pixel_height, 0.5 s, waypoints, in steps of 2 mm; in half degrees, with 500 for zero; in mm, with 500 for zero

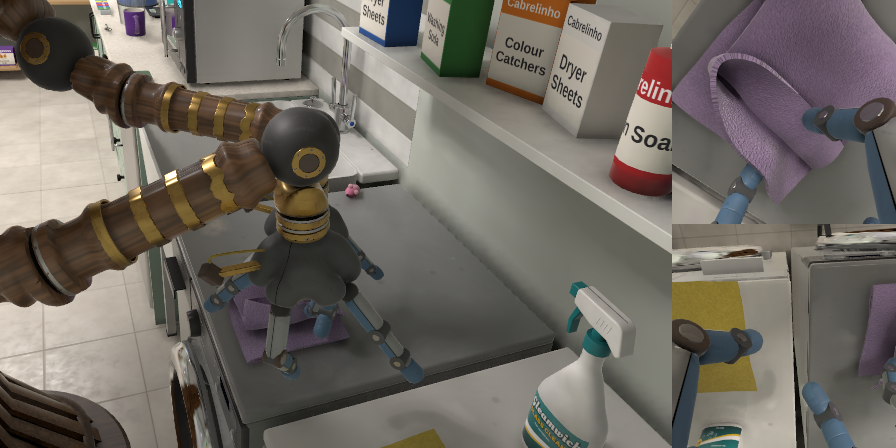R 4 539 590, 8 100 3, 43 -6 90, 61, tips 0 -41 179, 145 0 158, 0 40 179, -144 0 159. L -8 628 814, 0 100 0, -40 0 92, 54, tips 0 37 179, 143 0 160, 0 -37 179, -140 0 163. Camera 1540, 4 51 86, 100 -8 0

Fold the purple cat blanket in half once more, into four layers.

R306344501500500500500t500500500i500500500m500500500r499500499 L303288463500500500501i503500497m500499500r493500494
